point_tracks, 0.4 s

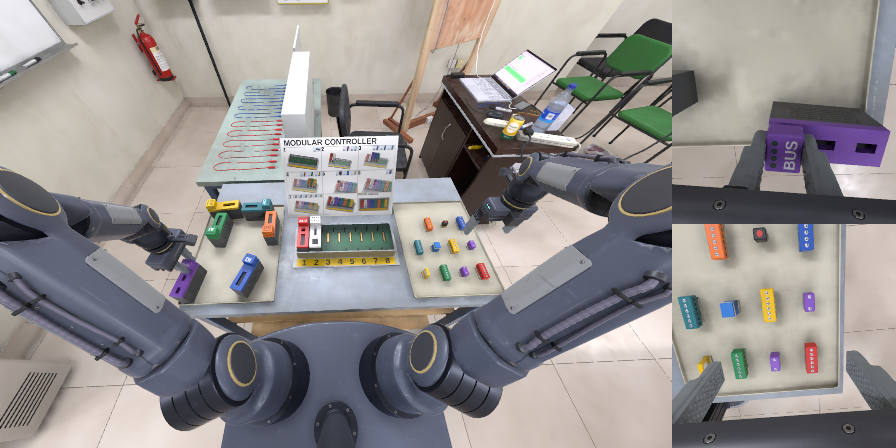R 448 16 663, 0 58 81, 100 -3 2, 110. L -461 126 697, 0 58 81, -8 81 -58, 30. Base. Head -2 54. Camera 729, 0 -58 -81
0: (512.5, 201.5, 0.565)
1: (464.7, 229.0, 0.661)
2: (507.9, 227.6, 0.664)
10: (162.7, 243.9, 0.600)
11: (183.0, 270.9, 0.683)
12: (190.3, 256.3, 0.712)
base: (0.000, 0.000, 0.000)
head: (-0.039, 0.949)

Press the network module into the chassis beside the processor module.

10: (159.5, 241.3, 0.589)
11: (182.8, 264.6, 0.681)
12: (185.9, 258.6, 0.692)
